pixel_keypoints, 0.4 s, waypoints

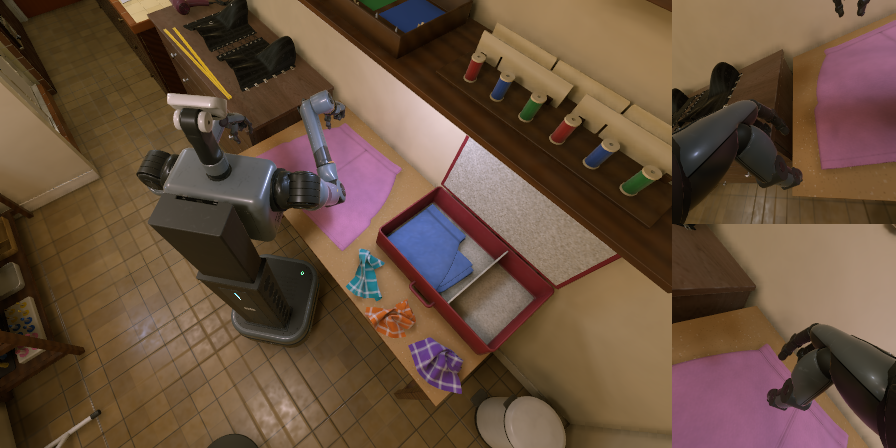R -11 -456 1448, -1 47 88, 52 -75 40, 30, tips 17 14 124, 26 78 125, 6 44 74, -13 40 66. L -408 -392 1438, 11 55 83, -49 75 -44, 37, tips 17 -9 124, 27 -81 125, 6 -44 75, -13 -40 67. Base. Camera 1218, 0 -47 -88

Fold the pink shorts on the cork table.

R501313552496350549505339549t500494500i501506500m500500501r500500502 L408344530414382528420372522t500500500i500498500m500500501r500500501 B500500500
